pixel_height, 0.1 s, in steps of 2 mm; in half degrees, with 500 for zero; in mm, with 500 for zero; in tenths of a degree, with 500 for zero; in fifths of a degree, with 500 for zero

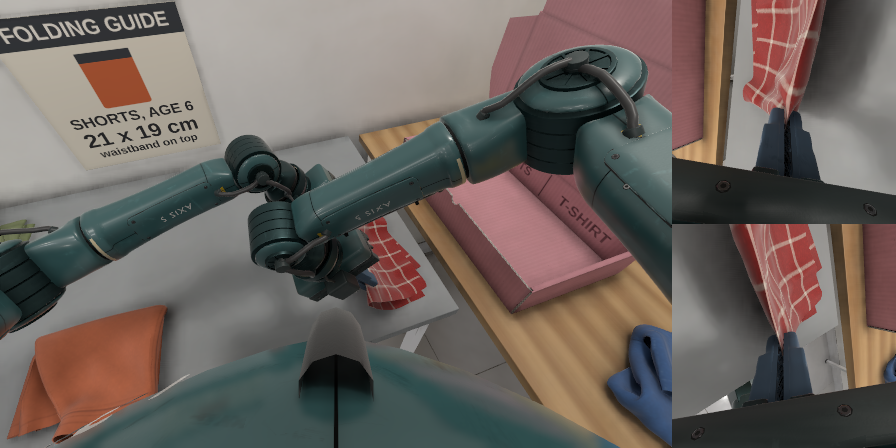R 49 454 263, 55 81 20, 77 -58 26, 2. L 3 447 380, 55 81 20, -77 58 -27, 3. Base. Head 0 50. Camera 1313, 0 77 64, 100 0 0

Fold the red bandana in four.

R357287422500500498501 L329229425500500499501 B500500500
